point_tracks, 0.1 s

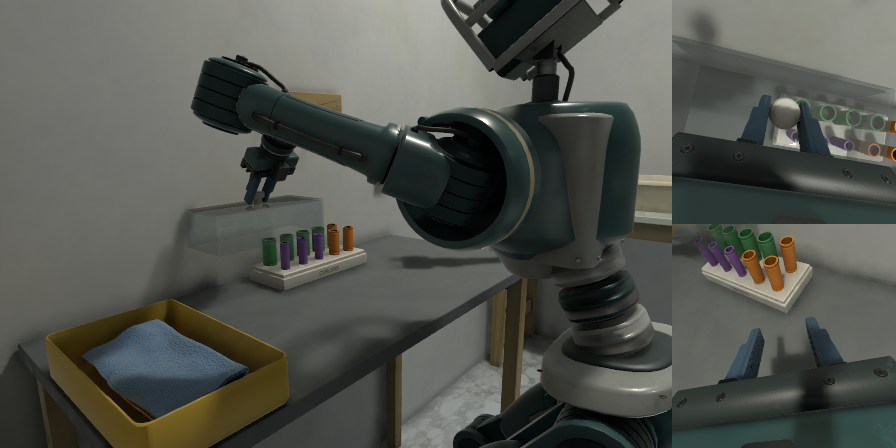R 194 -23 1178, -82 55 17, 6 -20 98, 50. L -175 -60 1002, -40 74 55, 69 -16 71, 31. Base. Camera 345, -2 -98 -20
0: (449.4, 188.3, 1.158)
1: (411.1, 216.7, 1.144)
2: (408.4, 211.8, 1.212)
10: (273.3, 151.1, 0.936)
11: (265.1, 194.5, 1.020)
12: (246.4, 197.2, 0.984)
base: (0.000, 0.000, 0.000)

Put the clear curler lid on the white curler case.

0: (449.5, 188.3, 1.158)
1: (411.1, 216.7, 1.144)
2: (408.5, 211.8, 1.212)
10: (281.6, 150.2, 0.951)
11: (267.6, 193.8, 1.024)
12: (260.2, 194.8, 1.009)
